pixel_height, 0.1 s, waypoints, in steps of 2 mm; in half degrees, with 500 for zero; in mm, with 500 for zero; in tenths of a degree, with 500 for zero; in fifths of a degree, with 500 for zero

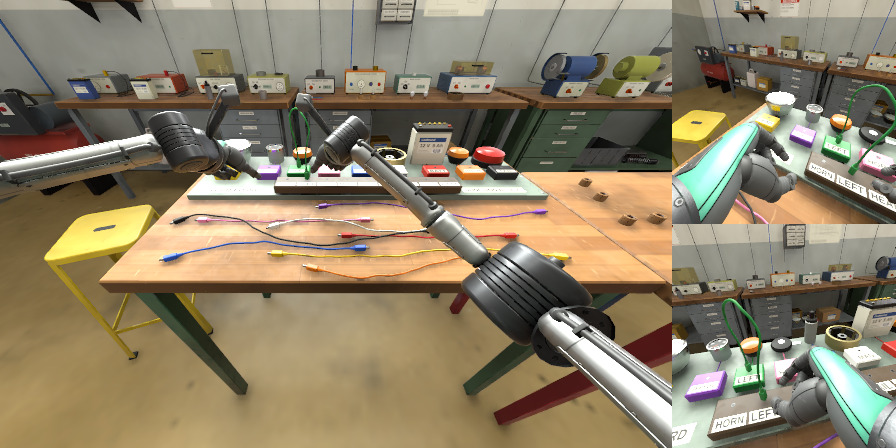R -49 266 562, -54 76 37, 47 -9 88, 9, tips 15 29 124, 16 64 125, 7 44 74, -10 40 66, -22 39 59. L -201 247 492, 43 76 49, 69 7 -72, 10, tips 15 -29 124, 16 -64 126, 6 -43 75, -10 -40 66, -21 -39 60. Base. Head 0 27. Camera 1220, 0 64 77, 100 0 0

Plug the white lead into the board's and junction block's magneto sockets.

R322165479499496489499t500501500i500499500m500500500r500500500l501500499 L249171488495501509501t500500500i500500500m500500499r500500499l500500499 B500501500
